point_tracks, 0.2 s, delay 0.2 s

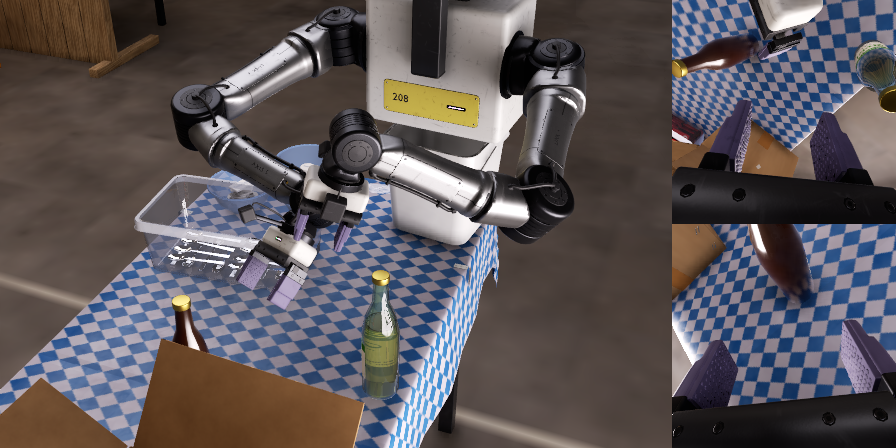R -126 112 1432, -52 85 -10, -59 -26 77, 94. L -26 15 1300, -31 79 54, 95 27 16, 54. Base. Camera 1058, -3 -84 -54
0: (298.3, 228.5, 1.445)
1: (279.7, 298.8, 1.389)
2: (245.3, 277.5, 1.476)
10: (342.5, 169.5, 1.236)
11: (341.0, 238.9, 1.306)
12: (295.4, 226.2, 1.294)
base: (0.000, 0.000, 0.000)

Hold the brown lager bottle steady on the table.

0: (288.6, 246.6, 1.464)
1: (267.6, 313.9, 1.398)
2: (228.2, 289.6, 1.476)
10: (285.0, 161.9, 1.239)
11: (299.4, 234.5, 1.299)
12: (254.5, 222.2, 1.310)
